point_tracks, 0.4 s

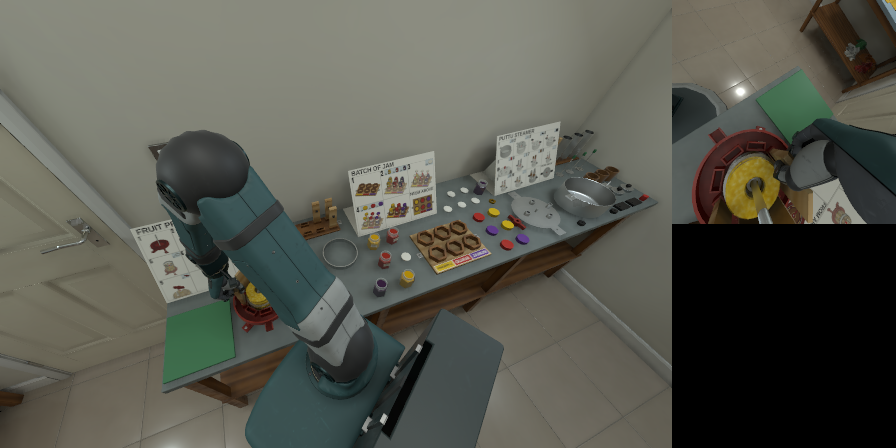R -291 202 781, 47 29 83, -74 64 19, 0, tips 19 52 118, 23 53 77, 5 53 80. Base. Head -53 49. Camera 902, 0 -66 -75
0: (206.6, 284.9, 0.681)
1: (243.4, 286.4, 0.779)
2: (239.1, 290.2, 0.783)
3: (0.019, 0.052, 0.118)
4: (0.023, 0.053, 0.077)
5: (0.005, 0.053, 0.080)
base: (0.000, 0.000, 0.000)
head: (-0.926, 0.853)

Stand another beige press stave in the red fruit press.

0: (206.1, 284.2, 0.684)
1: (243.1, 285.8, 0.781)
2: (238.8, 289.7, 0.785)
3: (0.019, 0.057, 0.115)
4: (0.023, 0.052, 0.077)
head: (-0.925, 0.853)
